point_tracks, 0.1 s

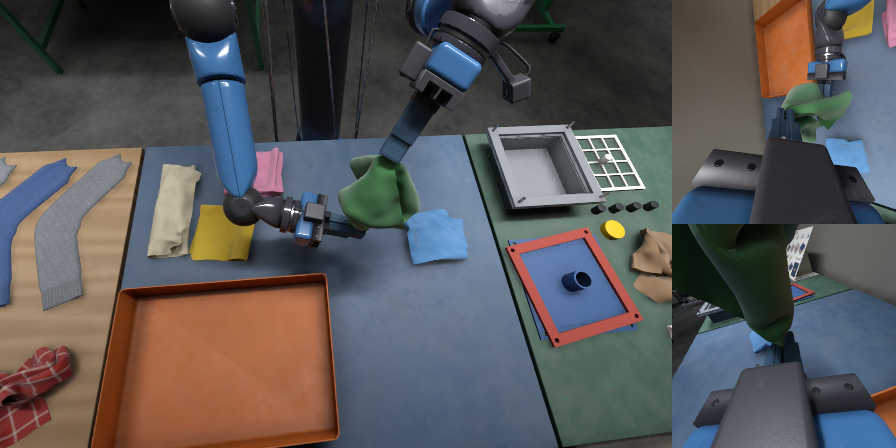R 45 12 600, 96 20 18, -12 91 -39, 6. L 75 -96 393, -48 76 45, 15 -43 89, 2. Base. Camera 704, 6 -39 -92
0: (298.0, 216.5, 0.578)
1: (357.9, 223.0, 0.605)
2: (356.8, 234.8, 0.595)
10: (452.6, 57.1, 0.340)
11: (392.2, 147.4, 0.403)
12: (392.6, 151.0, 0.384)
base: (0.000, 0.000, 0.000)

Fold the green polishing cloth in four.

0: (298.0, 216.2, 0.578)
1: (357.9, 223.0, 0.605)
2: (356.8, 234.4, 0.595)
10: (452.6, 57.0, 0.340)
11: (392.2, 147.4, 0.402)
12: (392.6, 150.6, 0.384)
